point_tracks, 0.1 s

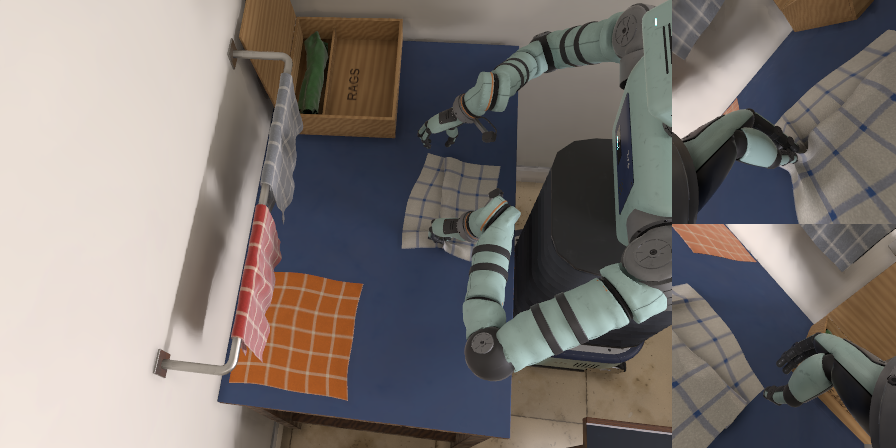R 236 -187 1442, 8 43 90, -99 -2 10, 30, tips 13 18 105, 18 61 105, 4 61 106. L 244 30 1415, 10 36 93, 98 11 -15, 0, tips 12 -34 105, 21 -40 105, 4 -43 106. Base. Camera 1364, -9 -38 -92
0: (441.1, 111.7, 1.334)
1: (448.2, 142.4, 1.439)
2: (426.2, 142.1, 1.444)
3: (0.013, 0.018, 0.105)
4: (0.018, 0.061, 0.105)
5: (0.004, 0.061, 0.106)
10: (445.8, 217.0, 1.303)
11: (446.9, 236.7, 1.413)
12: (438.0, 235.7, 1.416)
13: (0.012, -0.034, 0.105)
14: (0.021, -0.040, 0.105)
15: (0.004, -0.043, 0.106)
base: (0.000, 0.000, 0.000)

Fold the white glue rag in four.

0: (439.8, 106.3, 1.338)
1: (446.8, 137.2, 1.444)
2: (425.0, 136.9, 1.449)
3: (0.013, 0.018, 0.104)
10: (444.5, 211.5, 1.307)
11: (445.6, 231.4, 1.418)
12: (436.7, 230.4, 1.421)
13: (0.015, -0.051, 0.099)
14: (0.017, -0.031, 0.101)
15: (0.004, -0.036, 0.103)
base: (-0.004, 0.013, -0.001)
